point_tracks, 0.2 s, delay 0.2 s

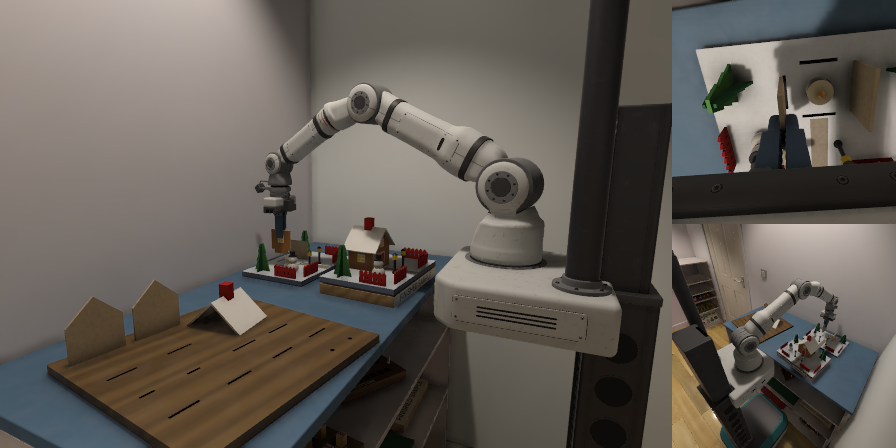R -176 33 1344, 0 99 17, 49 -15 86, 3. Base. Camera 387, 0 -98 -17
0: (279.0, 195.7, 1.323)
1: (277.8, 233.8, 1.334)
2: (282.2, 232.6, 1.354)
base: (0.000, 0.000, 0.000)

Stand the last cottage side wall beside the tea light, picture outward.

0: (279.4, 205.6, 1.329)
1: (278.4, 243.3, 1.342)
2: (282.1, 242.0, 1.359)
